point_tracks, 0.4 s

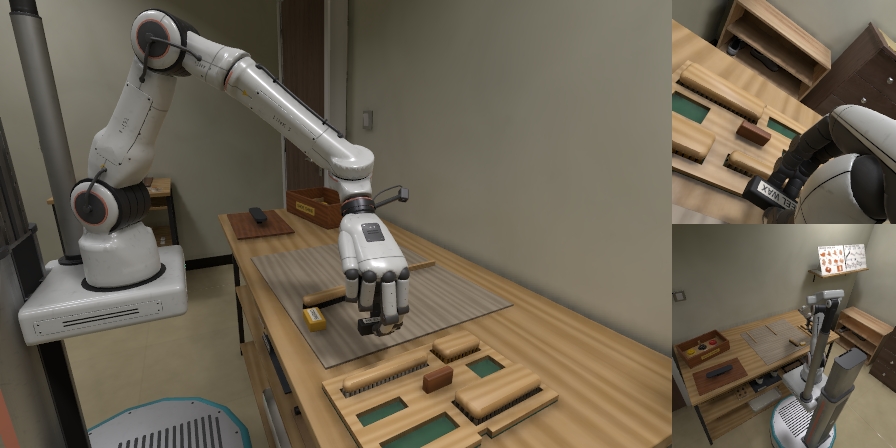R 81 174 629, -2 95 30, 28 30 -91, 17, tips 22 47 176, 33 85 178, 9 86 178, -15 60 80, -31 60 72. Base. Camera 440, 1 -96 -29
0: (383.3, 257.5, 0.593)
1: (375.2, 312.1, 0.646)
2: (383.2, 323.0, 0.612)
3: (0.022, 0.047, 0.176)
4: (0.033, 0.085, 0.178)
5: (0.009, 0.086, 0.178)
6: (-0.015, 0.060, 0.080)
7: (-0.031, 0.060, 0.072)
base: (0.000, 0.000, 0.000)

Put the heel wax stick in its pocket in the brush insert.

0: (387.1, 292.2, 0.498)
1: (378.8, 356.7, 0.542)
2: (386.4, 365.5, 0.523)
3: (0.023, 0.064, 0.171)
4: (0.032, 0.076, 0.175)
5: (0.008, 0.077, 0.174)
7: (-0.030, 0.059, 0.073)
